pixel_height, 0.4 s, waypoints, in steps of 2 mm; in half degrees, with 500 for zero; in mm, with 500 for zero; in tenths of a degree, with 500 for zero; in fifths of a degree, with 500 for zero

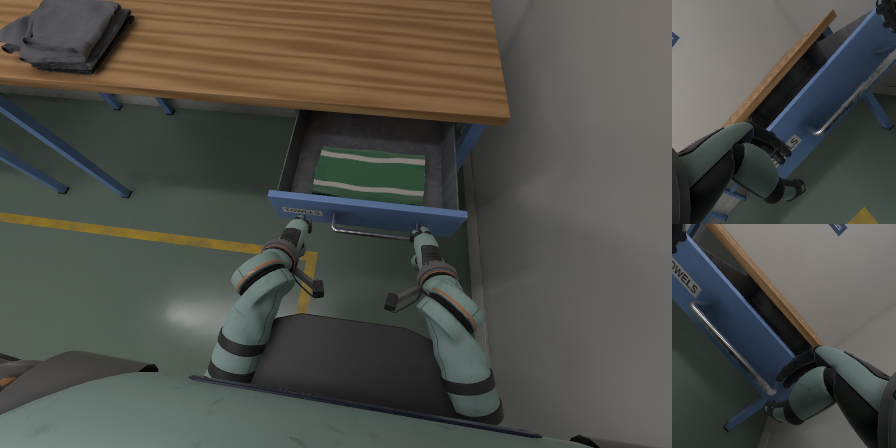R 154 551 195, 3 95 30, 8 -31 95, 27, tips 13 20 104, 17 60 105, 4 60 105. L -82 552 220, 4 98 20, -16 21 -96, 31, tips 12 -17 104, 17 -61 105, 3 -61 105. Base. Head 8 55. Camera 1302, -2 91 42, 100 2 0

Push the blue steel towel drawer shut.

R407239375522497499489t500506500i500494500m500493500 L304239375t500500500i500500500m500501500 B500500500
